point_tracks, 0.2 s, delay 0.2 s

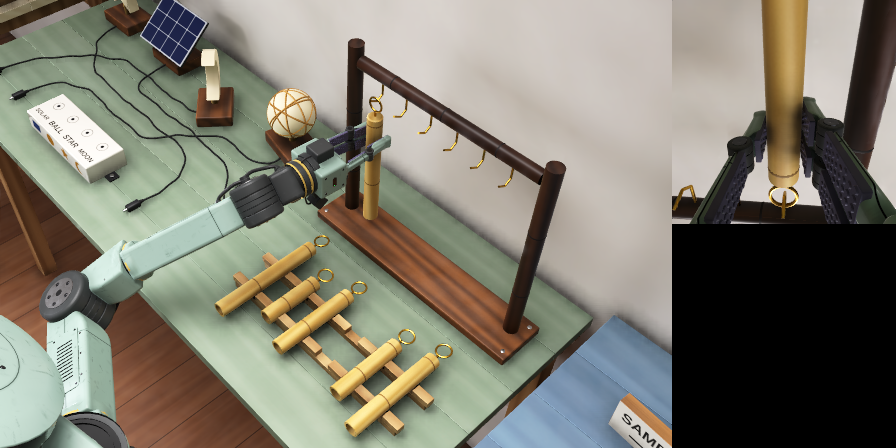R 66 -147 1366, 78 -45 42, -62 -57 53, 26. Camera 1141, 0 -68 -73
0: (318.2, 167.0, 1.315)
1: (382.1, 144.4, 1.354)
2: (364.8, 130.6, 1.378)

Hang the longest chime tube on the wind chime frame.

0: (319.0, 169.0, 1.320)
1: (381.6, 145.6, 1.360)
2: (366.5, 133.6, 1.382)
